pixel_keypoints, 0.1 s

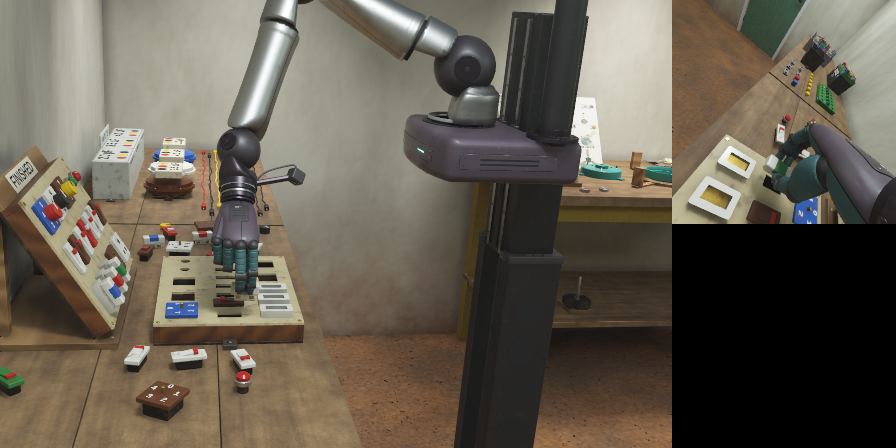R -154 100 1248, -7 96 28, 14 28 -95, 15, tips 16 32 124, 24 62 125, 6 61 125, -10 41 57, -22 41 52. Base. Camera 559, 6 -96 -28

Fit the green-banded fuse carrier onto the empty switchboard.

R427472553424565547426571559t502519494i498492498m500491496r499501499l500500500 B500500500
